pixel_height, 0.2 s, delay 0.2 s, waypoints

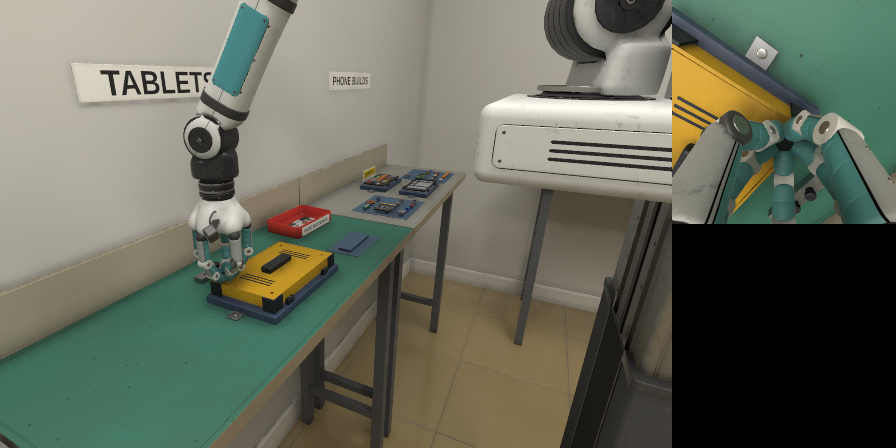R -206 344 659, -1 100 0, -70 -1 72, 9, tips 0 -11 145, 11 -4 145, 7 11 145, -7 10 145, -11 -3 145. Base. Camera 401, 0 35 94, 100 -1 0

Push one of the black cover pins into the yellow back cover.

R224272058500499499491t500503497i494502497m496495497r503495497l506502497 B501500500
